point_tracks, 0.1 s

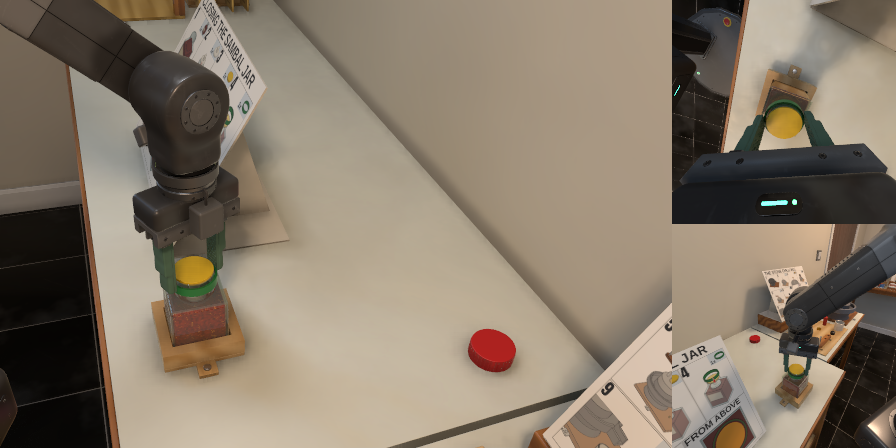R -173 55 773, -8 80 59, 69 -38 61, 57. Base. Camera 628, 8 -80 -59
0: (186.0, 185.0, 0.702)
1: (163.9, 282.4, 0.749)
2: (217.0, 255.7, 0.796)
base: (0.000, 0.000, 0.000)

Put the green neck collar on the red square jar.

0: (185.7, 192.9, 0.708)
1: (166.7, 288.0, 0.757)
2: (215.2, 262.9, 0.801)
